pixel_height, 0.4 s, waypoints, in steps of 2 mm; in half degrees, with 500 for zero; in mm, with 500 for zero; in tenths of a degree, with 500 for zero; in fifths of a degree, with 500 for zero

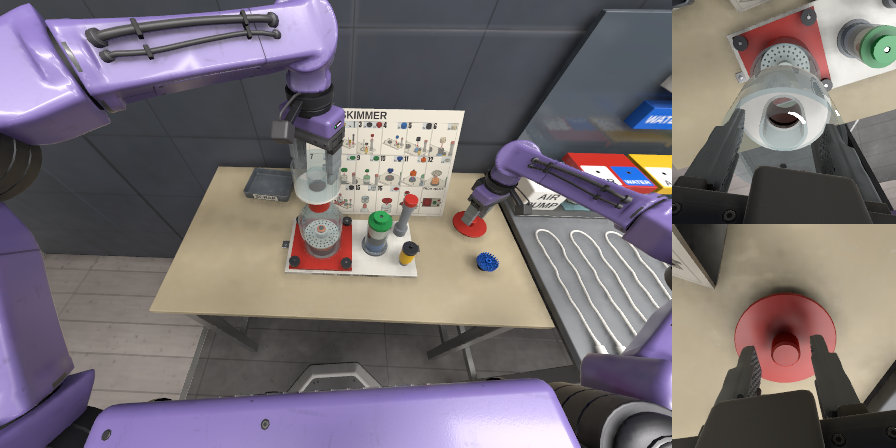R 404 561 434, 0 100 0, 89 0 46, 45. L -38 316 362, 0 100 0, 85 0 -53, 66. Base. Head -3 54. Camera 1385, 0 81 59, 100 0 0

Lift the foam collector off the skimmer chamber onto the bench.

R468185462504478502500 L284153543500500500502 B500500500 E500500
